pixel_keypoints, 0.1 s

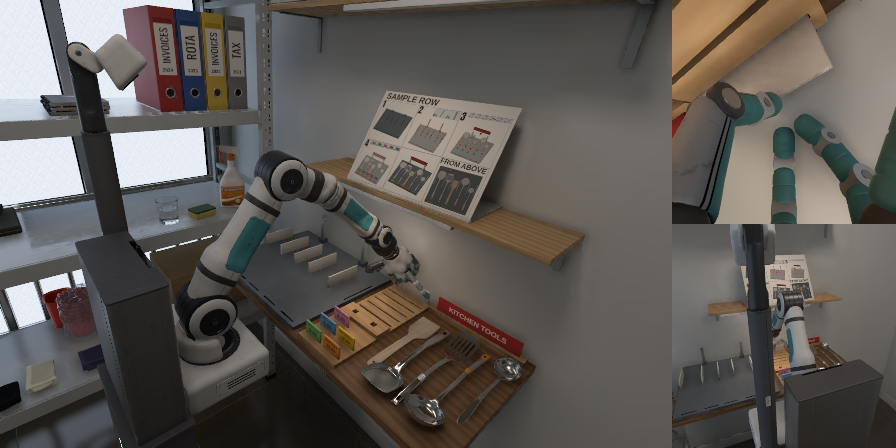R 254 180 1292, 49 58 65, 61 -76 21, 17, tips 0 -16 146, 112 -36 129, 10 13 146, -10 13 146, -112 -37 129. Base. Camera 748, 6 -91 -41

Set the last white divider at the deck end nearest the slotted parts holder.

R558554506568586505574574505t500500500i499500501m500500500r500500500l500500501 B500500500
